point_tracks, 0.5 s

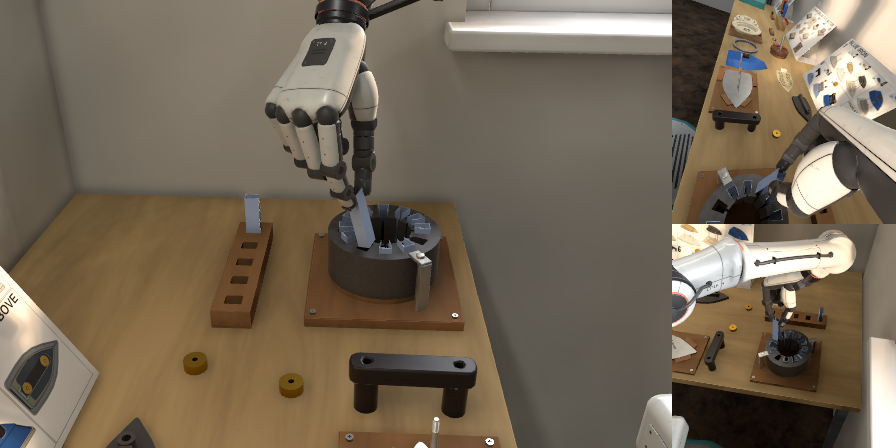R 21 -43 814, 20 88 43, -51 47 -72, 5, tips 22 47 176, 22 83 178, 9 64 90, -14 60 79, -31 59 72. Base. Camera 518, 1 -88 -48
0: (332.3, 92.7, 0.762)
1: (357.5, 183.5, 0.823)
2: (347.2, 192.5, 0.804)
3: (0.022, 0.047, 0.176)
4: (0.022, 0.083, 0.178)
5: (0.009, 0.064, 0.090)
6: (-0.014, 0.060, 0.079)
7: (-0.031, 0.059, 0.072)
base: (0.000, 0.000, 0.000)

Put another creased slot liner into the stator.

0: (328.5, 96.2, 0.763)
1: (351.9, 187.9, 0.821)
2: (343.8, 194.9, 0.807)
3: (0.022, 0.054, 0.174)
4: (0.023, 0.076, 0.176)
5: (0.009, 0.064, 0.089)
6: (-0.014, 0.061, 0.079)
7: (-0.030, 0.059, 0.073)
